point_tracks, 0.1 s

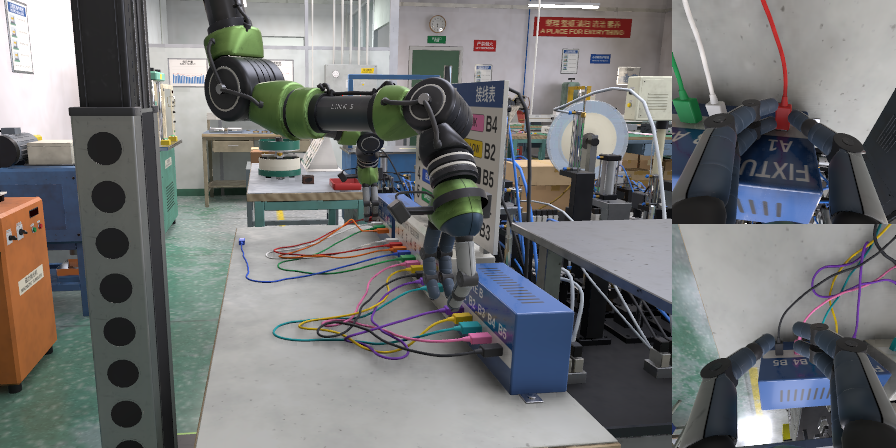R 147 90 747, -2 95 30, -24 -30 92, 19, tips 0 -19 145, 12 18 147, -12 17 147. L 95 -24 1607, 5 99 15, -8 -14 99, 10, tips 0 13 144, 12 -15 146, -12 -14 146. Base. Camera 383, 0 -98 -22
0: (454.5, 203.5, 0.711)
1: (453.7, 298.2, 0.729)
2: (440.9, 285.9, 0.765)
3: (0.000, -0.019, 0.145)
4: (0.012, 0.018, 0.147)
5: (-0.012, 0.017, 0.147)
10: (366.7, 171.8, 1.589)
11: (367.9, 213.8, 1.622)
12: (369.3, 215.2, 1.592)
13: (0.000, 0.013, 0.144)
14: (0.012, -0.015, 0.146)
15: (-0.012, -0.014, 0.146)
base: (0.000, 0.000, 0.000)

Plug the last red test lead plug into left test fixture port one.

0: (455.4, 203.7, 0.711)
1: (454.4, 298.3, 0.729)
2: (441.6, 286.0, 0.765)
3: (0.000, -0.018, 0.145)
10: (370.2, 171.6, 1.590)
11: (371.9, 213.7, 1.617)
12: (372.9, 214.6, 1.598)
13: (0.000, -0.013, 0.129)
14: (0.012, 0.008, 0.135)
15: (-0.012, 0.009, 0.135)
